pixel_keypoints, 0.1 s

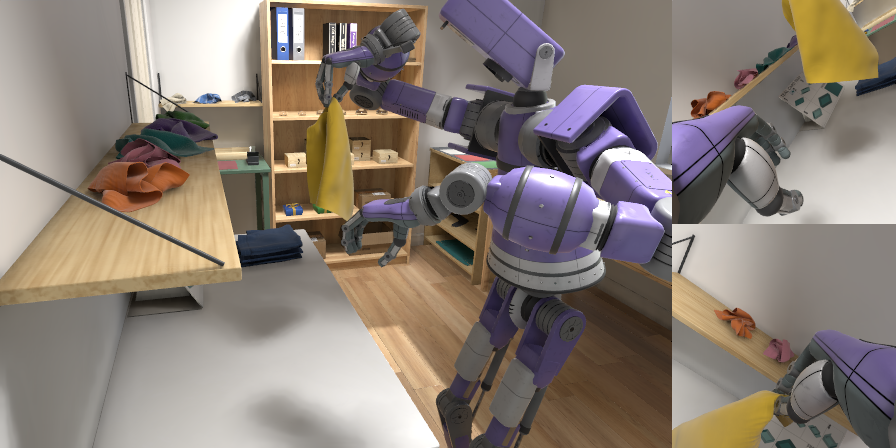R -17 -267 1041, -35 91 23, -90 -25 -36, 0, tips 14 36 125, 21 49 125, 3 45 125, -13 47 122. L 62 50 868, -31 83 47, 81 49 -33, 40, tips 15 -19 124, 21 -74 125, 4 -74 125, -13 -75 121. Base. Camera 1460, 2 -94 -33

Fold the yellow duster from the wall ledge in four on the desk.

R511235500t505537481i498479490m503491495 L557456500546552501520528499t500500500i500500500m500499500
